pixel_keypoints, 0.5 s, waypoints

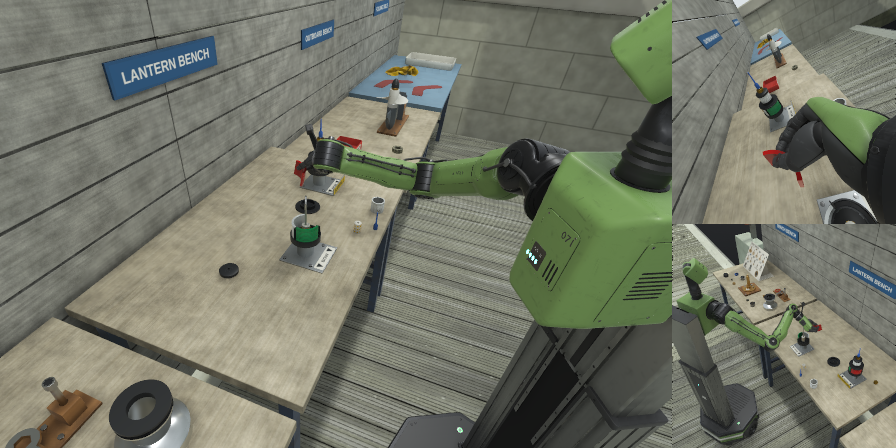R -92 -176 1116, -70 16 70, 65 -25 71, 2, tips 14 27 126, 20 43 118, 6 44 115, -10 38 59. Base. Camera 778, 5 -80 -59

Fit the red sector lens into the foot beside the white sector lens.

R510438512482463514485460508t500506499i500500500m499497498r500500500 B500500500
